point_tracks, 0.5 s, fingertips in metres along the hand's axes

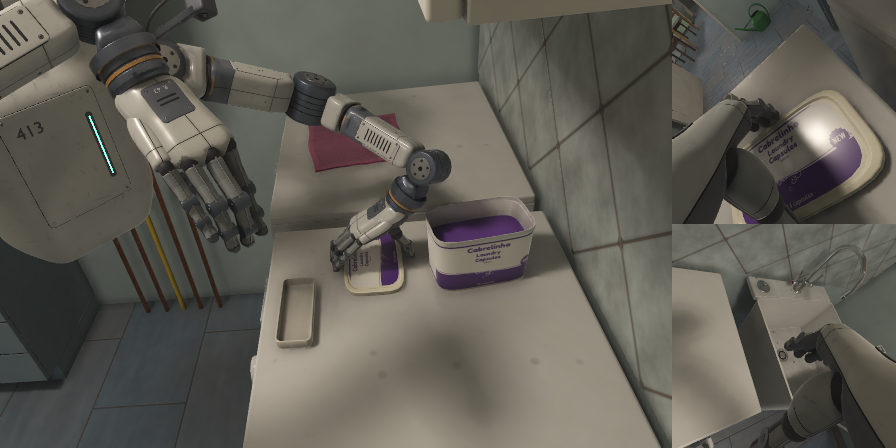R -120 -18 563, 11 79 61, 70 37 -61, 96, tips 15 -12 123, 21 106 124, 4 106 125, -13 107 122, -28 104 102. L 71 64 1028, 11 81 58, 99 -8 -8, 96, tips 16 22 118, 21 -116 118, 4 -115 120, -12 -117 116, -28 -113 96. Camera 690, -11 -79 -61
0: (187.3, 98.2, 0.491)
1: (189.2, 186.8, 0.599)
2: (253.0, 226.6, 0.528)
3 thumb: (0.015, -0.012, 0.123)
4 index: (0.021, 0.106, 0.124)
5 middle: (0.004, 0.106, 0.125)
6 ring: (-0.013, 0.107, 0.122)
7 little: (-0.028, 0.104, 0.102)
10: (367.8, 204.2, 0.959)
11: (403.6, 254.5, 1.023)
12: (342.3, 259.0, 1.033)
13 thumb: (0.016, 0.022, 0.118)
14 index: (0.021, -0.116, 0.118)
15 middle: (0.004, -0.115, 0.120)
16 ring: (-0.012, -0.117, 0.116)
17 little: (-0.028, -0.113, 0.096)

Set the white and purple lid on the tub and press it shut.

0: (187.2, 98.2, 0.491)
1: (189.1, 186.8, 0.599)
2: (252.8, 226.6, 0.528)
10: (367.3, 204.8, 0.959)
11: (403.4, 254.8, 1.023)
12: (342.1, 259.6, 1.034)
13 thumb: (0.015, 0.013, 0.122)
14 index: (0.021, -0.108, 0.123)
15 middle: (0.004, -0.103, 0.125)
16 ring: (-0.012, -0.104, 0.121)
17 little: (-0.028, -0.103, 0.103)
